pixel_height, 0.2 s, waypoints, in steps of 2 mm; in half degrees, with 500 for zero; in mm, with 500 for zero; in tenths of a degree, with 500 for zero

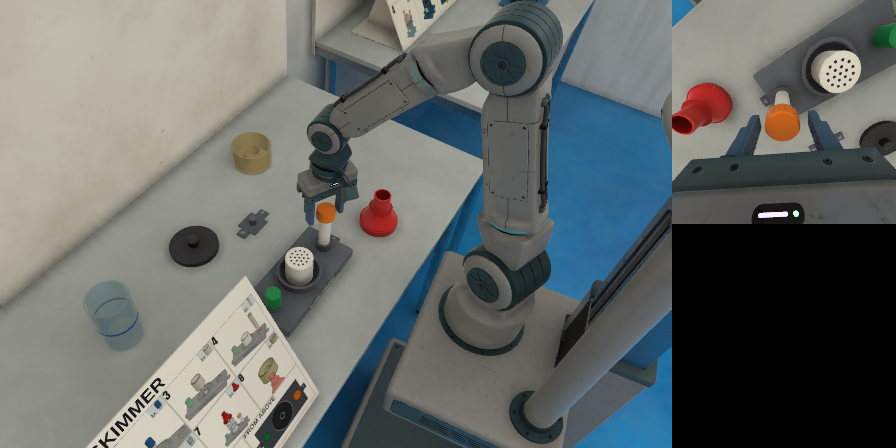R 24 842 731, -2 100 0, -85 -1 -52, 60. Base. Camera 1739, 4 77 64, 100 -6 0

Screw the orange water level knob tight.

R324212449500497500500 B500500500
